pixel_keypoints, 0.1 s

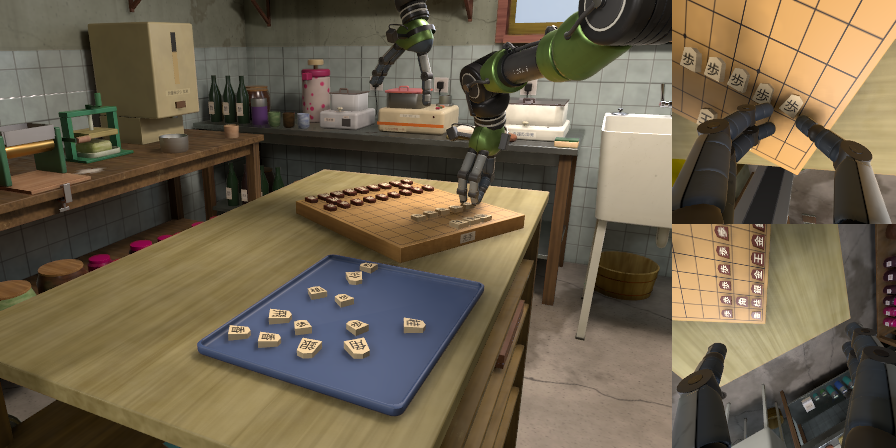R 148 -309 1252, -20 87 45, -70 -45 56, 126, tips 0 -75 146, 12 74 147, -12 74 147. L 276 -56 1101, -18 96 20, 60 -5 80, 23, tips 0 22 145, 12 -20 147, -12 -16 146. Base. Camera 349, -1 -95 -31

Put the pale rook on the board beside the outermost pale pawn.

R578217500589312500540282500 L647356486638446490627446483t500503500i500497500m500493501 B500500500
